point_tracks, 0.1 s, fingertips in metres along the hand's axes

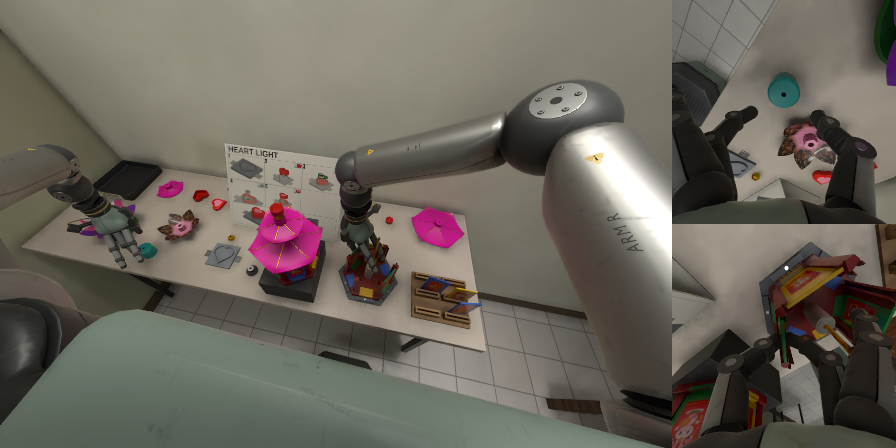R 62 78 689, 7 66 75, 75 47 -48, 0, tips 0 -10 144, 23 79 145, 0 6 146, -23 87 141. L -662 51 746, 1 61 79, -42 -71 56, 62, tips 0 41 145, 23 -103 129, 0 -39 147, -23 -103 129. Base. Head 13 53. Camera 1498, 0 -59 -81
0: (355.2, 222.6, 0.598)
1: (352.8, 246.6, 0.693)
2: (357.9, 250.0, 0.684)
3 thumb: (0.000, -0.010, 0.144)
4 index: (0.023, 0.079, 0.145)
5 middle: (0.000, 0.006, 0.146)
6 ring: (-0.023, 0.087, 0.141)
10: (106.6, 215.2, 0.651)
11: (136.8, 229.3, 0.769)
12: (135.0, 247.8, 0.723)
13 thumb: (0.000, 0.041, 0.145)
14 index: (0.023, -0.103, 0.129)
15 middle: (0.000, -0.039, 0.147)
16 ring: (-0.023, -0.103, 0.129)
base: (0.000, 0.000, 0.000)
head: (0.224, 0.933)

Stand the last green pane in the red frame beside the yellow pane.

0: (355.1, 223.8, 0.602)
1: (352.8, 247.6, 0.697)
2: (357.9, 251.0, 0.687)
3 thumb: (0.000, -0.006, 0.143)
4 index: (0.023, 0.080, 0.144)
5 middle: (0.000, 0.000, 0.144)
10: (106.5, 215.2, 0.651)
11: (136.8, 229.3, 0.768)
12: (134.9, 247.9, 0.723)
13 thumb: (0.000, 0.040, 0.145)
14 index: (0.023, -0.103, 0.128)
16 ring: (-0.023, -0.103, 0.128)
